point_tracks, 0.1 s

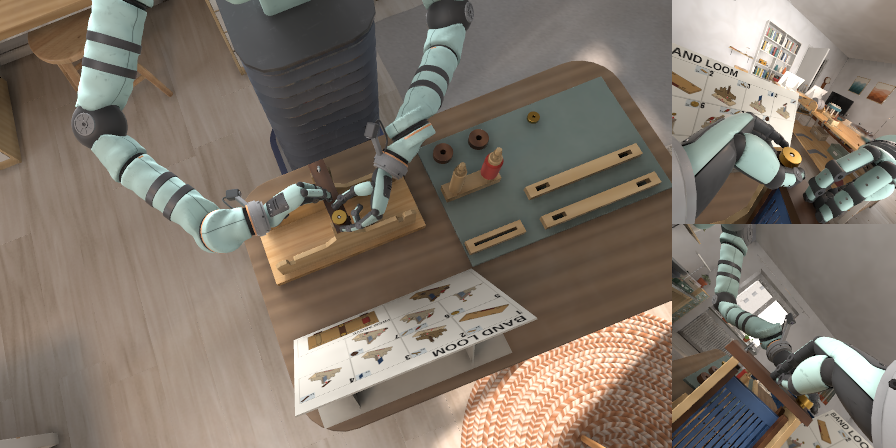R -27 -52 958, 74 -5 67, 57 -48 -67, 0, tips 11 44 102, 19 44 106, 2 47 108. L 10 -14 934, -86 41 29, -32 -89 32, 20, tips 13 -16 104, 12 -62 106, 5 -37 63. Base. Camera 1117, -10 -30 -95
0: (268.3, 196.2, 0.878)
1: (318.1, 198.0, 0.964)
2: (323.9, 192.6, 0.951)
3: (0.011, 0.044, 0.102)
4: (0.019, 0.044, 0.106)
5: (0.002, 0.047, 0.108)
10: (398.9, 187.4, 0.899)
11: (337.1, 205.9, 0.941)
12: (344.0, 225.2, 0.928)
13: (0.013, -0.016, 0.104)
14: (0.012, -0.062, 0.106)
15: (0.005, -0.037, 0.063)
base: (0.000, 0.000, 0.000)

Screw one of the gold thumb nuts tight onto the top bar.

0: (272.1, 198.1, 0.888)
1: (320.1, 199.8, 0.976)
2: (326.0, 194.6, 0.963)
3: (0.014, 0.042, 0.103)
4: (0.017, 0.038, 0.103)
5: (0.003, 0.037, 0.104)
10: (399.6, 187.9, 0.899)
11: (338.3, 207.8, 0.940)
12: (344.2, 224.1, 0.929)
13: (0.013, -0.021, 0.104)
14: (0.012, -0.056, 0.106)
15: (0.005, -0.036, 0.062)
